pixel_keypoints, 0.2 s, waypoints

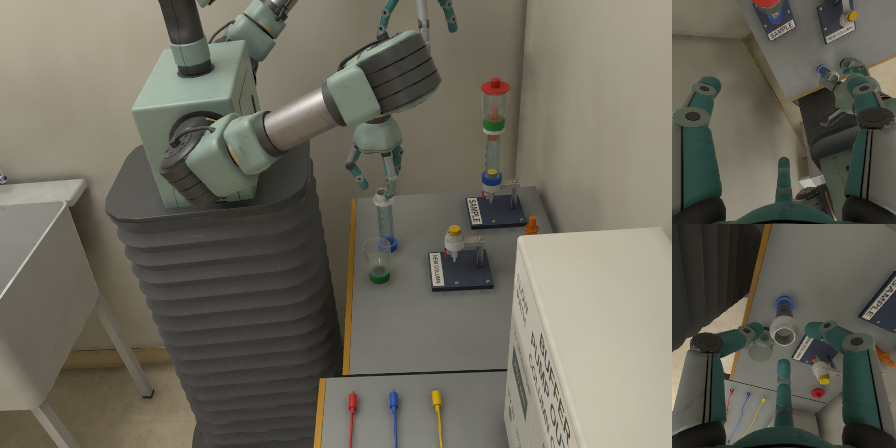R 92 -83 1222, 12 79 60, 98 2 -22, 54, tips 0 -35 147, 31 18 147, -30 17 147. L 163 -363 1176, 12 79 60, 3 60 -80, 142, tips 0 82 147, 71 -41 147, -71 -41 147. Base. Camera 844, -12 -79 -60

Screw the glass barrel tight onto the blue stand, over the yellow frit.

R541379515529456514561456515t500503500i498499500m502499500 L580134500588244500577201500 B500500500
